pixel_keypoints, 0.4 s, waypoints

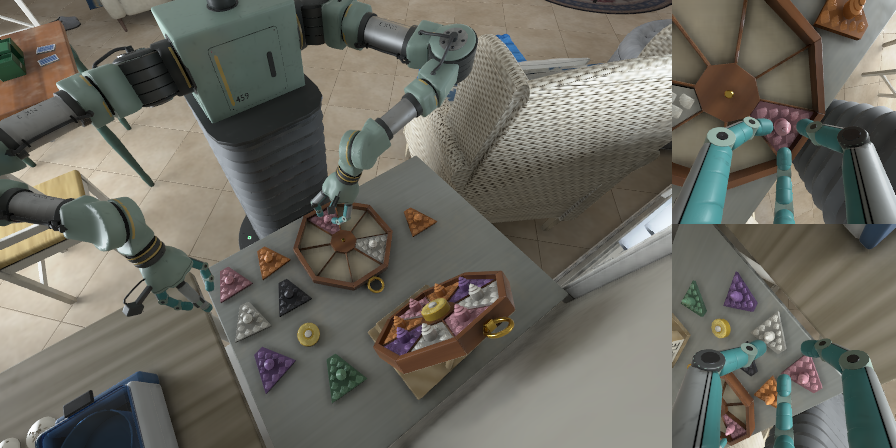R -294 163 650, 31 69 65, -68 -32 66, 46, tips 0 -31 146, 26 15 146, -27 16 147. L -17 -31 840, -29 56 78, -94 0 -35, 33, tips 0 25 146, 20 -11 146, -22 -13 146. Base. Camera 763, -3 -52 -85

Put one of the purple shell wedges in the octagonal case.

R327561500370620503360601497t500501500i500500500m499501500 L543445468518501444536491470t500506501i506496500m495497500 B500500500
